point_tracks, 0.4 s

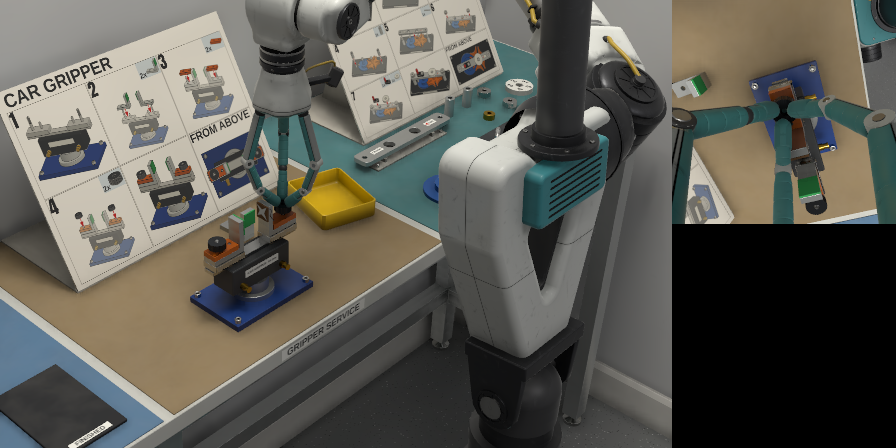R -76 -38 1580, -3 84 55, 0 55 -84, 8, tips 0 -11 200, 10 5 199, -8 4 199. Camera 976, 2 -84 -55
0: (281.2, 120.4, 1.514)
1: (281.4, 190.6, 1.591)
2: (280.6, 201.0, 1.568)
3: (0.000, -0.011, 0.200)
4: (0.010, 0.005, 0.199)
5: (-0.008, 0.004, 0.199)

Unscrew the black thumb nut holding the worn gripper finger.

0: (282.0, 125.6, 1.518)
1: (271.6, 197.8, 1.589)
2: (292.4, 203.5, 1.578)
3: (0.000, -0.010, 0.199)
4: (0.012, 0.006, 0.201)
5: (-0.008, 0.014, 0.201)
